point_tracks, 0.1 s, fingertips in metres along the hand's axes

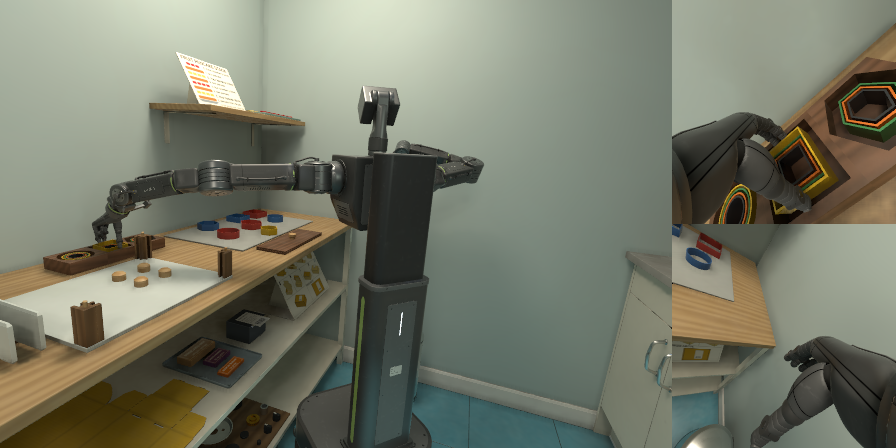R 227 -172 1677, -6 98 21, -45 -22 87, 81, tips 13 -10 103, 18 89 104, 3 90 105, -11 90 102, -24 88 86. L -734 61 1164, -7 97 22, 94 14 -32, 68, tips 11 0 106, 20 -80 105, 5 -81 105, -9 -36 47, -18 -35 43. Base. Camera 406, 6 -97 -22
0: (385.6, 160.6, 1.651)
1: (389.5, 187.9, 1.633)
2: (377.4, 185.1, 1.720)
3 thumb: (0.013, -0.010, 0.103)
4 index: (0.018, 0.089, 0.104)
5 middle: (0.003, 0.090, 0.105)
6 ring: (-0.011, 0.090, 0.102)
7 little: (-0.024, 0.088, 0.086)
10: (107.8, 205.5, 1.138)
11: (120.2, 243.8, 1.150)
12: (100.5, 239.5, 1.178)
13 thumb: (0.011, 0.000, 0.106)
14 index: (0.020, -0.080, 0.105)
15 middle: (0.005, -0.081, 0.105)
16 ring: (-0.009, -0.036, 0.047)
17 little: (-0.018, -0.035, 0.043)
base: (0.000, 0.000, 0.000)

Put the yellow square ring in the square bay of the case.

0: (385.7, 160.6, 1.651)
1: (389.5, 187.9, 1.633)
2: (377.4, 185.1, 1.720)
10: (107.8, 205.4, 1.138)
11: (120.8, 243.9, 1.149)
12: (99.9, 239.3, 1.179)
13 thumb: (0.009, 0.005, 0.105)
14 index: (0.019, -0.077, 0.106)
15 middle: (0.005, -0.087, 0.105)
16 ring: (-0.009, -0.036, 0.046)
17 little: (-0.018, -0.034, 0.044)
